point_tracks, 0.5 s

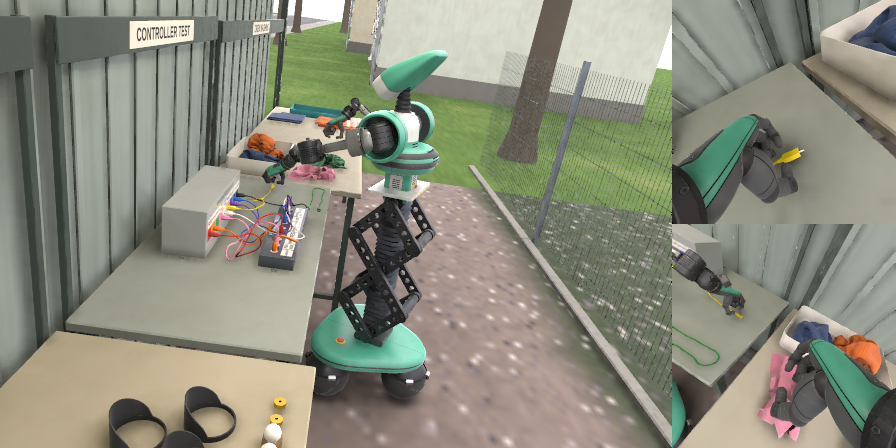R -16 -441 2799, -10 99 8, -99 -9 -13, 14, tips 17 26 106, 17 68 108, 7 43 74, -10 40 66, -21 39 59. L -301 -191 2587, -11 79 60, 99 15 -2, 14, tips 17 -27 106, 17 -67 108, 7 -44 74, -9 -40 66, -21 -39 60. Base. Camera 1646, 13 -92 -36
0: (334.2, 115.3, 2.790)
1: (335.2, 138.8, 2.801)
2: (328.7, 138.1, 2.796)
3: (0.017, 0.026, 0.106)
4: (0.017, 0.068, 0.108)
5: (0.007, 0.043, 0.074)
6: (-0.010, 0.040, 0.066)
7: (-0.021, 0.039, 0.059)
10: (273.6, 161.9, 2.514)
11: (276.1, 183.8, 2.586)
12: (269.2, 182.8, 2.587)
13: (0.017, -0.027, 0.106)
14: (0.017, -0.067, 0.108)
15: (0.007, -0.044, 0.074)
16: (-0.009, -0.040, 0.066)
17: (-0.021, -0.039, 0.060)
base: (0.000, 0.000, 0.000)

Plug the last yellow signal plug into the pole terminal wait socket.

0: (334.2, 115.3, 2.789)
1: (335.2, 138.8, 2.801)
2: (328.7, 138.1, 2.796)
6: (-0.010, 0.040, 0.065)
10: (272.3, 165.8, 2.527)
11: (274.9, 187.4, 2.600)
12: (268.0, 186.3, 2.601)
13: (0.017, -0.026, 0.106)
14: (0.018, -0.066, 0.107)
15: (0.007, -0.044, 0.075)
